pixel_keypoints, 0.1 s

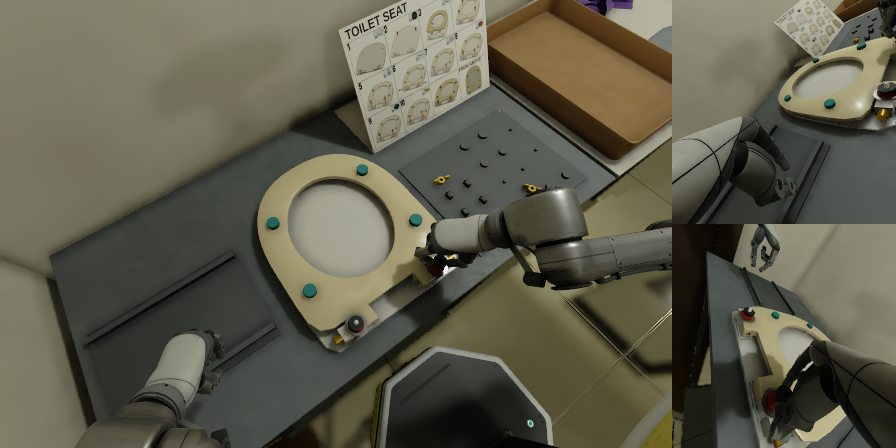R 208 77 681, 2 46 89, -98 -17 11, 11, tips 17 31 121, 18 69 123, 7 49 68, -11 47 60. L -199 236 570, 5 46 89, 7 89 -46, 5, tips 16 -35 135, 17 -65 135, 7 -47 81, -11 -43 71. Base. Camera 711, -4 -46 -89

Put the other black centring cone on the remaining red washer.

R619519504606558504597556502t500509498i502491497m500500500r500500500 L351695500381715502383697498t500500500i500500500m500500500r500500500
